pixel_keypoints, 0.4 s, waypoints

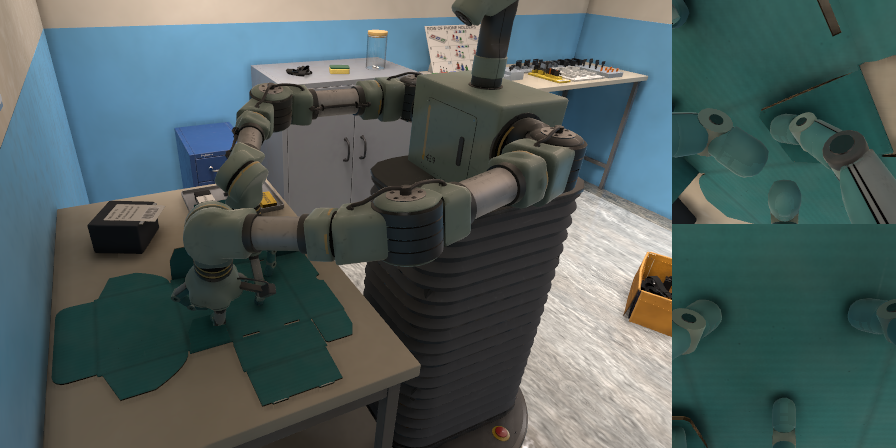R -174 121 956, -2 87 50, 100 6 -5, 89, tips 0 -51 146, 46 26 145, -46 27 146. L -220 168 854, -17 66 73, 39 73 -56, 10, tips 0 -1 145, 17 -10 108, -16 -9 108. Base. Camera 602, 3 -87 -50

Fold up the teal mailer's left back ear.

R411519509388590509443596508t500498500i501501501m501499501 L425547463423618469419600466t500501501i500500500m500500500 B500500500
